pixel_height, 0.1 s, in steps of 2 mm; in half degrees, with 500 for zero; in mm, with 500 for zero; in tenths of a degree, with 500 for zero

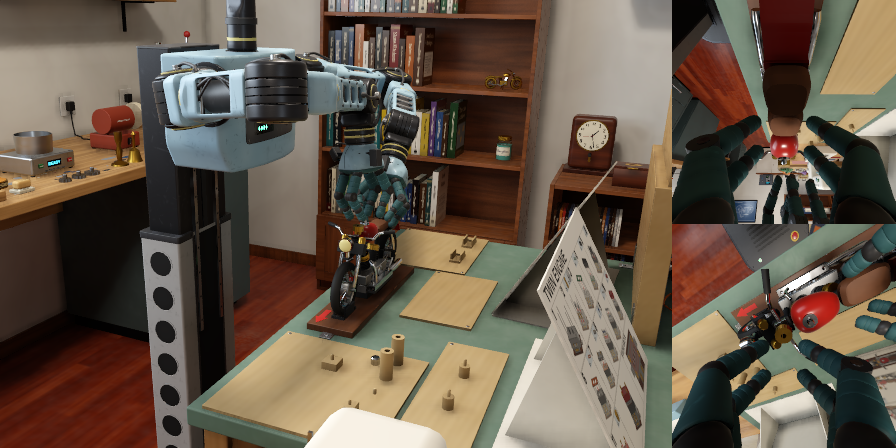R 63 360 1252, 9 99 -12, 79 0 62, 29, tips 18 -23 131, 19 23 131, -19 22 131, -19 -22 131. L 95 402 1365, -25 79 -56, 91 0 -41, 46, tips 18 31 131, 19 -31 131, -19 -31 131, -19 31 131. Base. Camera 1370, 1 29 96, 100 -2 0

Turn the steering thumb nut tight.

R363219497501500501500t500500500i500501500m500500500r500500500 L376216484500500500477t500489500i500511500m500511500r500489500 B500500500
